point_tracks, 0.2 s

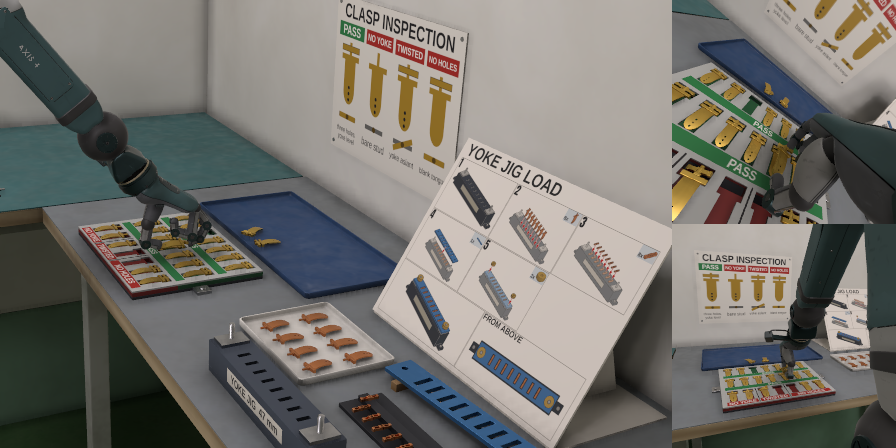R -267 43 1671, -6 92 38, 94 -8 33, 25, tips 16 19 107, 16 74 107, 6 45 65. Base. Camera 672, 6 -93 -35
0: (173.8, 180.7, 1.625)
1: (160.1, 249.9, 1.663)
2: (187.3, 247.6, 1.678)
3: (0.016, 0.019, 0.107)
4: (0.016, 0.074, 0.107)
5: (0.006, 0.045, 0.065)
base: (0.000, 0.000, 0.000)

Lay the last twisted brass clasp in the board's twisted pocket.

0: (143.8, 179.5, 1.626)
1: (134.9, 248.3, 1.666)
2: (152.9, 246.6, 1.677)
3: (0.016, 0.023, 0.106)
4: (0.017, 0.071, 0.107)
5: (0.006, 0.045, 0.064)
